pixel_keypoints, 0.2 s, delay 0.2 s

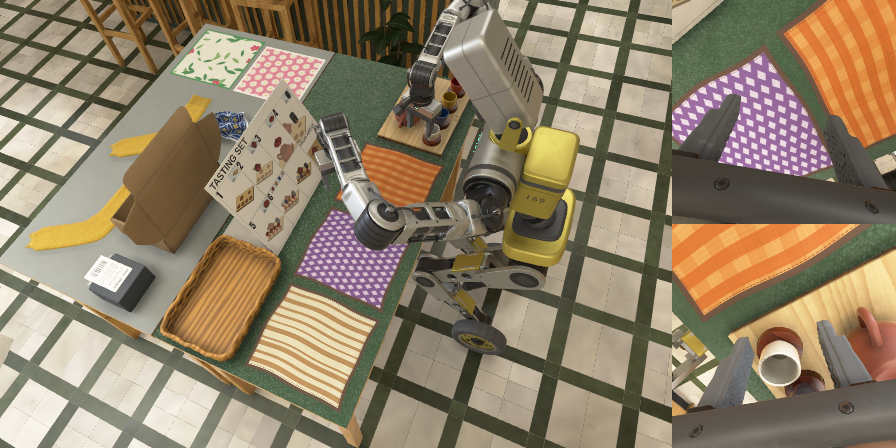R 254 -291 1429, 10 52 85, -73 -54 41, 56. L 15 -120 1287, 9 52 85, 94 -33 10, 73. Base. Camera 1186, -10 -52 -85

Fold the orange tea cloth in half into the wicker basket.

R578318497585368499567355495 L514400517531439511502442521 B500500500
